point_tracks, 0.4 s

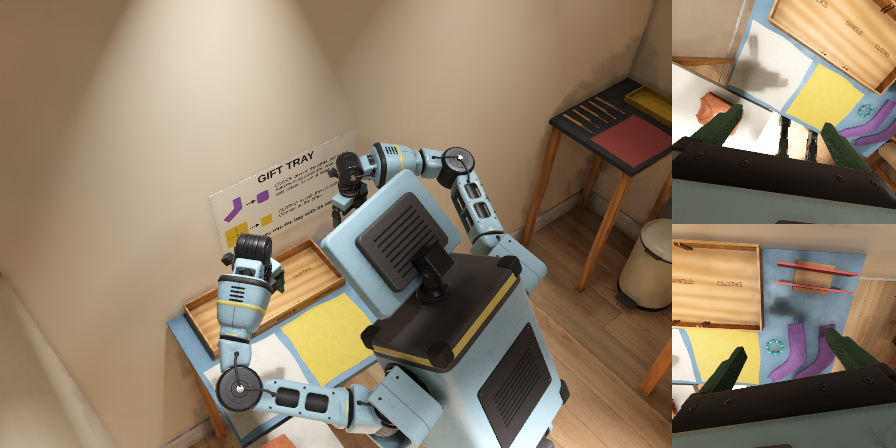R 44 -15 1922, 3 68 73, 63 -58 52, 110. L -181 200 1583, 3 68 73, 63 -58 52, 110. Base. Camera 1623, -3 -68 -73
0: (348.9, 189.9, 1.834)
1: (335.9, 230.5, 1.888)
2: (362.2, 206.1, 1.955)
10: (257.6, 272.5, 1.496)
11: (280.6, 285.9, 1.617)
12: (245.1, 319.1, 1.550)
base: (0.000, 0.000, 0.000)

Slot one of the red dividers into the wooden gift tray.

0: (349.0, 189.9, 1.834)
1: (336.0, 230.5, 1.888)
2: (362.3, 206.0, 1.955)
10: (257.7, 272.3, 1.495)
11: (280.7, 285.7, 1.617)
12: (245.2, 319.0, 1.550)
base: (0.053, 0.053, -0.027)
